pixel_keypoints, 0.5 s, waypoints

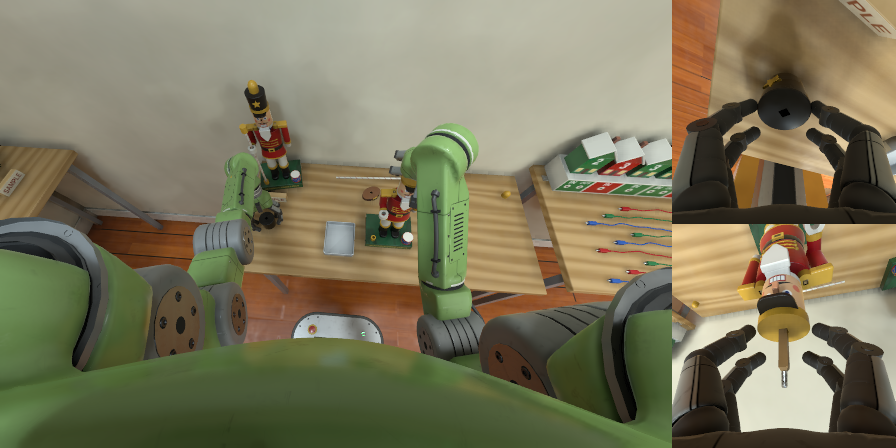R 199 -137 627, 14 -14 98, -96 -24 11, 62, tips 18 -39 147, 18 39 147, -18 30 146, -18 -31 146. L -254 -8 932, 9 62 78, 93 -34 16, 57, tips 18 36 147, 18 -37 147, -18 -37 147, -18 36 146. Base. Camera 885, 0 -43 -90

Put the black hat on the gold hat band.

R601385460600402470574397468t500510500i500492500m500499501r500502501 L420463500438492499424499502t500486497i500519496m500519496r500481496 B500500500
